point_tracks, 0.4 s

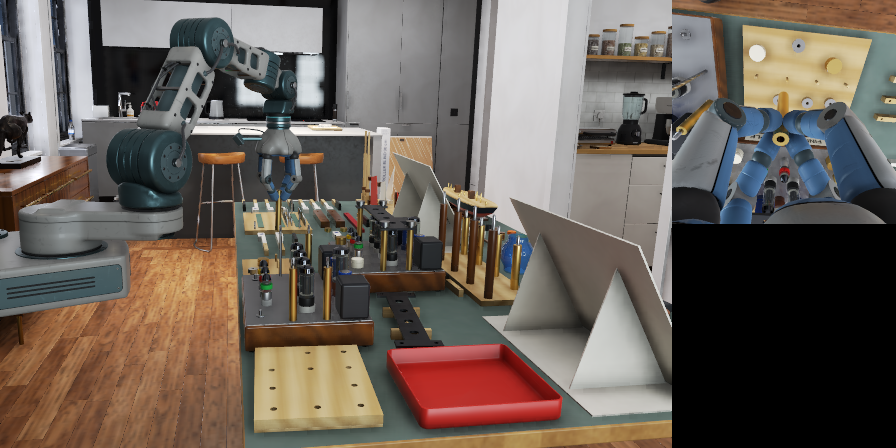R -141 -75 1517, -2 98 22, 50 -18 85, 8, tips 0 -15 156, 12 0 157, 0 12 157, -15 0 157. Base. Camera 470, 2 -98 -21
0: (277.6, 143.6, 1.491)
1: (274.3, 193.3, 1.505)
2: (280.9, 191.7, 1.529)
3: (0.000, -0.015, 0.156)
4: (0.012, 0.000, 0.157)
5: (0.000, 0.012, 0.157)
6: (-0.015, 0.000, 0.157)
base: (0.000, 0.000, 0.000)

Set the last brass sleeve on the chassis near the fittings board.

0: (279.6, 128.9, 1.394)
1: (277.2, 181.9, 1.411)
2: (281.7, 180.9, 1.428)
3: (0.000, -0.001, 0.148)
4: (-0.011, -0.001, 0.142)
5: (-0.001, -0.011, 0.141)
6: (0.011, -0.001, 0.140)
